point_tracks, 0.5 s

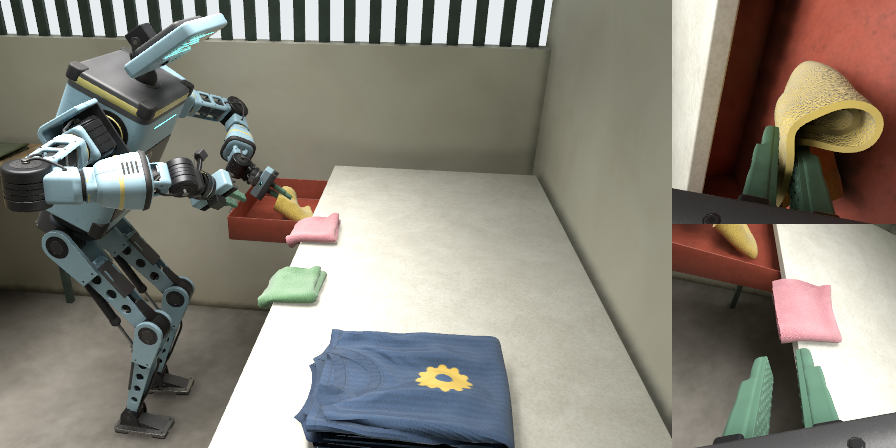R -256 -62 1494, 47 21 86, 81 -49 -32, 20. L -174 -90 2061, 83 55 11, -55 75 36, 10. Base. Camera 1540, 0 -91 -41
0: (205.6, 186.9, 1.391)
1: (230.3, 203.0, 1.501)
2: (242.0, 195.3, 1.488)
10: (258.0, 178.8, 2.048)
11: (284.2, 200.8, 2.066)
12: (288.5, 194.4, 2.056)
base: (0.000, 0.000, 0.000)

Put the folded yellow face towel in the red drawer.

10: (255.1, 182.2, 2.023)
11: (280.1, 205.7, 2.046)
12: (283.5, 201.8, 2.037)
